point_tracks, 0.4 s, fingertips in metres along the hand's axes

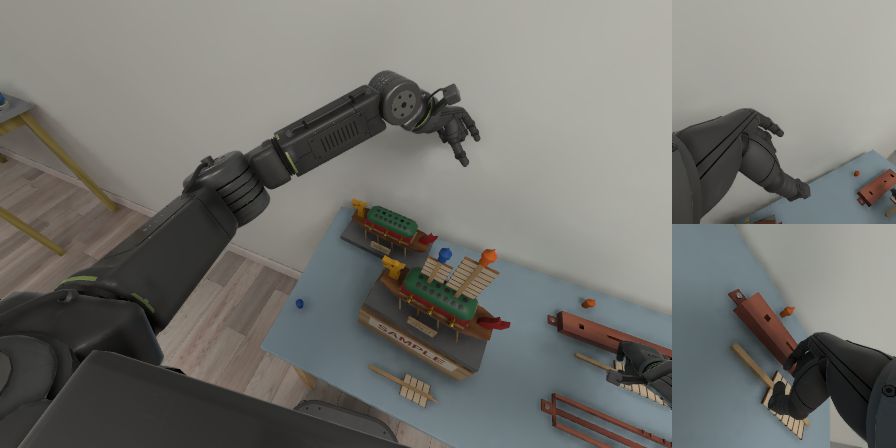R 627 317 610, 22 68 70, 46 -70 55, 10, tips 14 23 90, 14 55 91, 5 37 62, -8 34 56, -18 33 50. L 259 -147 533, 64 70 31, -52 69 -50, 48, tips 13 2 104, 13 -81 105, 5 -36 62, -9 -34 55, -18 -33 50. Base. Head 15 52. Camera 714, 0 -61 -79
0: (650.3, 346.1, 0.526)
1: (619.5, 373.0, 0.602)
2: (618.1, 359.7, 0.618)
3 thumb: (0.014, 0.023, 0.090)
4 index: (0.014, 0.055, 0.091)
5 middle: (0.005, 0.037, 0.062)
6 ring: (-0.008, 0.034, 0.056)
7 little: (-0.018, 0.033, 0.050)
10: (436.8, 94.3, 0.495)
11: (464.2, 157.2, 0.516)
12: (473.9, 137.6, 0.550)
13 thumb: (0.013, 0.002, 0.104)
14 index: (0.013, -0.081, 0.105)
15 middle: (0.005, -0.036, 0.062)
16 ring: (-0.009, -0.034, 0.055)
17 little: (-0.018, -0.033, 0.050)
base: (0.000, 0.000, 0.000)
head: (0.254, 0.909)

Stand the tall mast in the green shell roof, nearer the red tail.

3 thumb: (0.014, 0.024, 0.090)
5 middle: (0.005, 0.037, 0.063)
6 ring: (-0.008, 0.033, 0.056)
7 little: (-0.018, 0.032, 0.050)
10: (459.3, 83.8, 0.462)
11: (498.2, 146.6, 0.471)
12: (499.7, 128.3, 0.513)
14 index: (0.012, -0.081, 0.105)
17 little: (-0.017, -0.032, 0.050)
